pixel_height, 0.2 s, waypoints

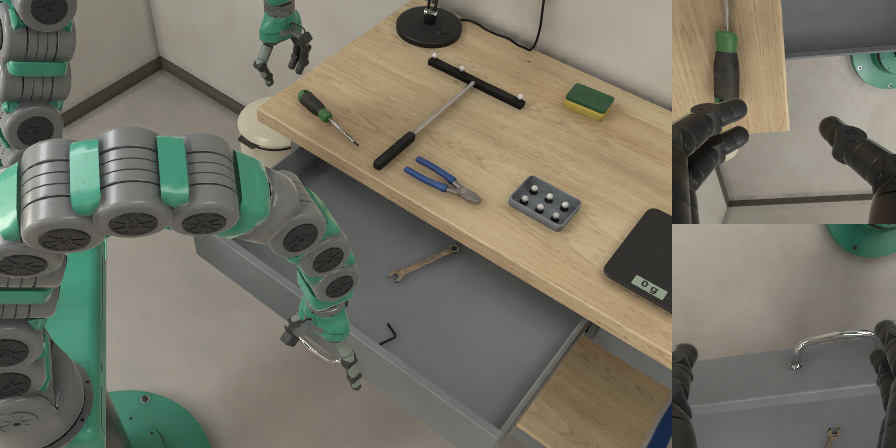R -2 1072 648, -1 100 -1, -70 0 72, 126, tips 0 -75 146, 12 74 147, -12 74 147. L -95 942 1241, 0 100 0, -74 0 -68, 53, tips 0 35 146, 12 -35 146, -12 -34 146. Camera 1236, 1 75 66, 100 -2 0

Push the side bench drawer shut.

R321377074501498499500t500500500i500500500m500500500 L282071294500500501501t500500500i500500500m500500500
